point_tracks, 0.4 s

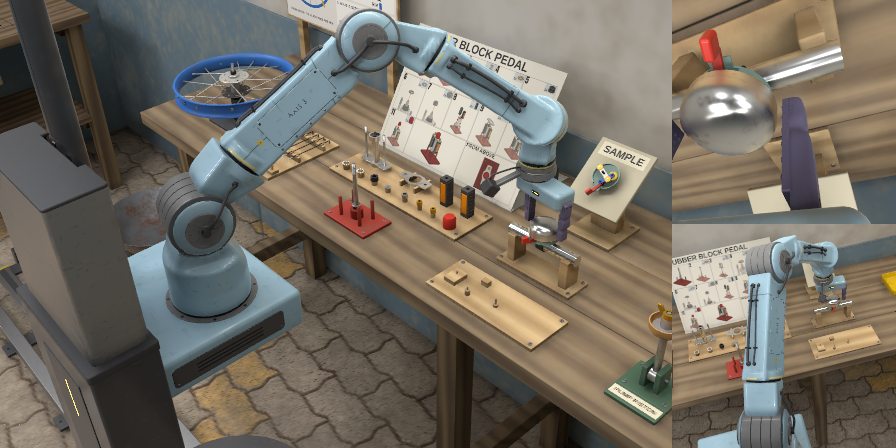R 360 -17 1480, 7 82 57, -53 -46 71, 70. Camera 1768, -7 -82 -57
0: (536.0, 157.3, 1.412)
1: (548.6, 225.0, 1.448)
2: (514.2, 203.0, 1.513)

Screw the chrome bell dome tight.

0: (530.1, 165.4, 1.390)
1: (550.6, 222.0, 1.454)
2: (500.1, 222.9, 1.462)
